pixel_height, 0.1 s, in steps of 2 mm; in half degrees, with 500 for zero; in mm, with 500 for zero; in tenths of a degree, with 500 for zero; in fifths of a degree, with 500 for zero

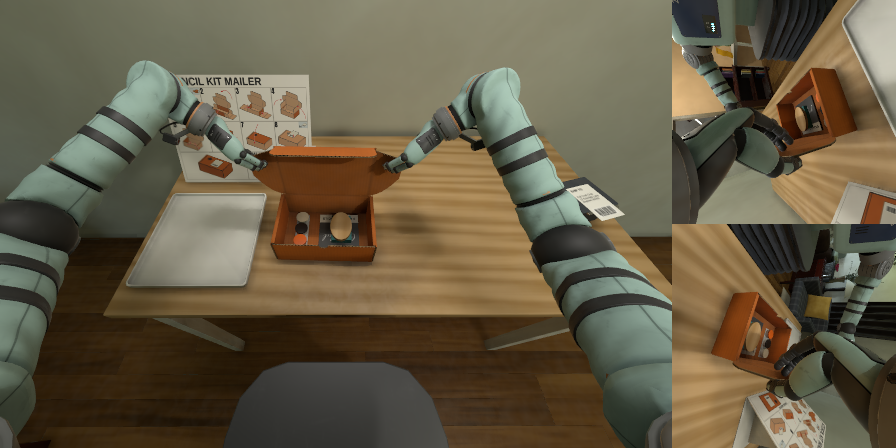R 135 359 424, -40 78 48, -69 9 -72, 16, tips 13 24 105, 18 52 106, 3 54 106. L -183 359 433, 42 79 45, -65 -9 75, 19, tips 13 -23 105, 18 -54 105, 4 -55 105. Base. Head 0 46. Camera 1336, 0 82 58, 100 0 0

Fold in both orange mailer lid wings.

R394164489498499502491t500502500i500494500m500497500 L255162489497501498492t500496500i500506500m500505500 B500500500
